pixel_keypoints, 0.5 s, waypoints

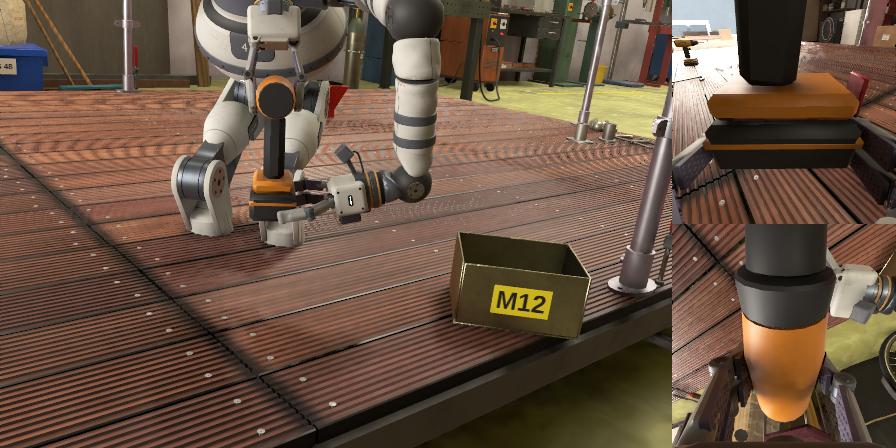R -96 -198 1041, 3 100 -8, 100 -2 10, 58. L -98 -29 1099, -98 18 -4, -9 -29 95, 120. Camera 502, 9 -95 -31

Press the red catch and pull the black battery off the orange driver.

R438200499418310500460309499 L506455500436463483435487518
